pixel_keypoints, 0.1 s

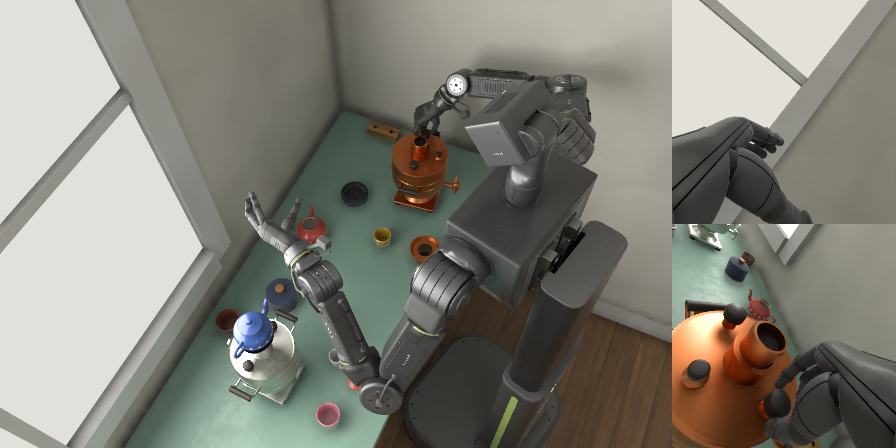R 264 -266 1945, 7 54 84, -98 19 -4, 18, tips 8 18 104, 18 59 105, 5 37 59, -8 33 53, -18 33 48. L -126 -50 1365, -2 -85 52, 98 9 19, 81, tips 13 10 103, 18 -89 104, 3 -90 105, -11 -90 102, -24 -88 86. Base. Camera 1748, -9 -53 -84

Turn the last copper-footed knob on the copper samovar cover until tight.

R589323500592363500583366500t489508500i511492500m500500500r500500499l500500500 L437537500 B500500500
